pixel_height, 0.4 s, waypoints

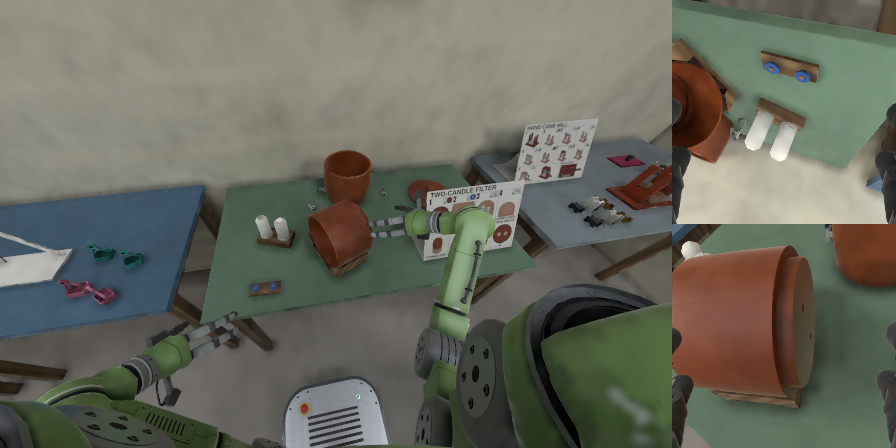R 165 552 473, -64 56 52, 72 22 66, 126, tips 18 -74 147, 18 74 147, -18 74 147, -18 -74 147. L -315 595 157, 22 71 66, -94 34 -5, 126, tips 18 74 147, 18 -74 147, -18 -74 147, -18 74 147. Base. Head -10 50. Camera 803, 0 77 64, 100 0 0

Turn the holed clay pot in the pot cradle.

R386220254501500500500 L208328210501500500500 B535504497
